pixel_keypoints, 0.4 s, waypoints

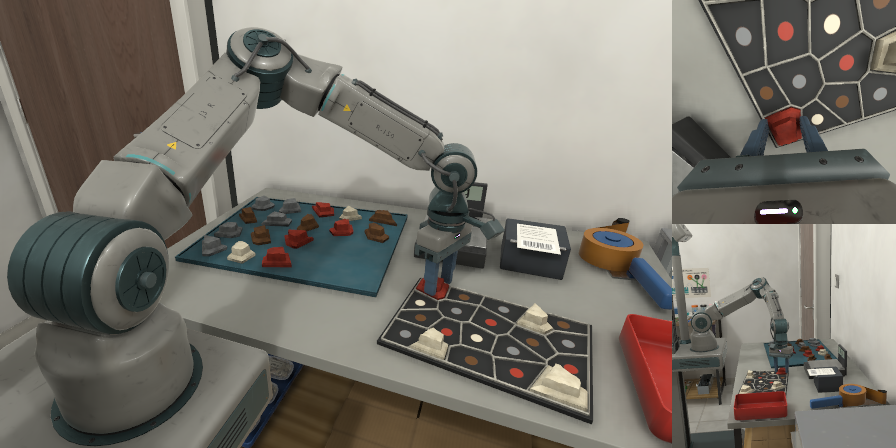R 194 109 750, 0 90 43, -72 30 -63, 45. Base. Camera 455, -1 -90 -43

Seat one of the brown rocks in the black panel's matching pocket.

R604465499606544498587562499 B500500500
